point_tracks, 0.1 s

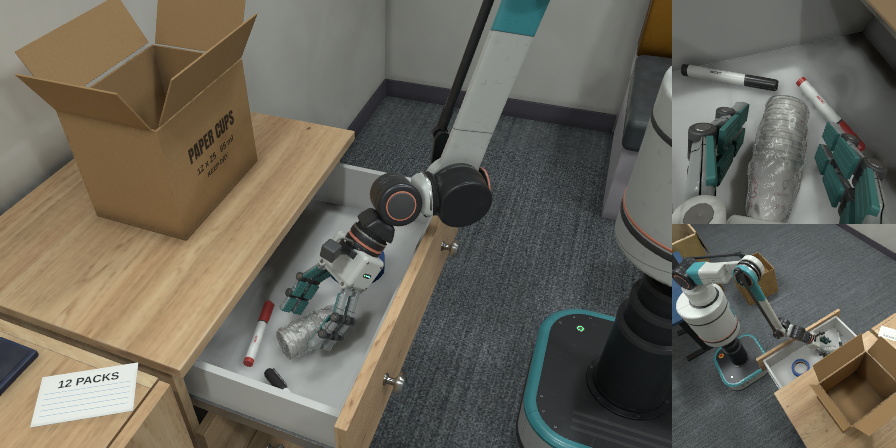R -46 163 1017, -56 81 20, -54 -53 65, 82. Camera 1538, -4 -76 -65
0: (347.8, 264.0, 0.992)
1: (323.5, 341.2, 0.983)
2: (292.5, 302.1, 1.050)

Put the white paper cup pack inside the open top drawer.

0: (356.8, 242.2, 0.974)
1: (332.2, 320.6, 0.966)
2: (300.1, 282.2, 1.032)
